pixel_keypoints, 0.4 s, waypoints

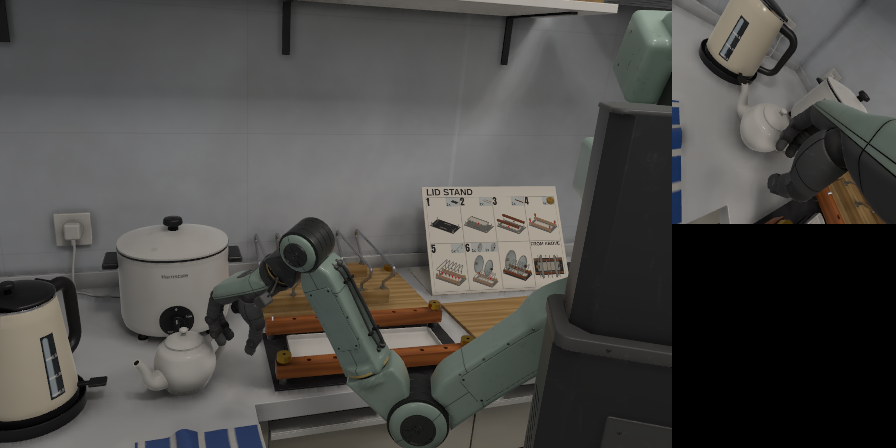R -179 210 1001, -8 90 44, -86 -28 42, 37, tips 19 28 149, 30 84 150, 9 84 150, -13 48 80. Base. Camera 619, 5 -95 -30

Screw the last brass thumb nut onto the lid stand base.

R430529613441611615428592622t500500500i500500500m500500500r500500499 B500500500
